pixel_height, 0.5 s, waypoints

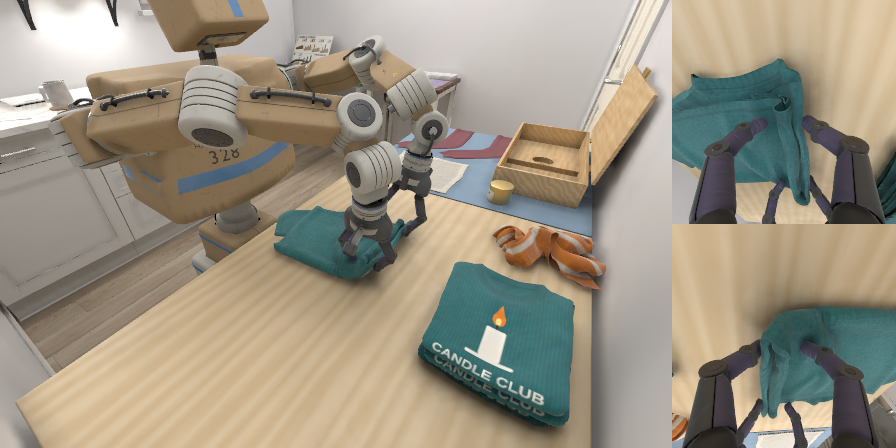R 54 427 482, 1 98 22, -87 -10 49, 38, tips 0 -28 146, 0 27 147. L 138 427 607, -20 98 -8, 76 10 -64, 39, tips 0 28 147, 0 -27 147. Base. Camera 468, -1 57 82, 100 1 0

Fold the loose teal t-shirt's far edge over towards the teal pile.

R368259045493500490513t500493500i500507500 L398224045493500489513t500506500i500493500 B500500500
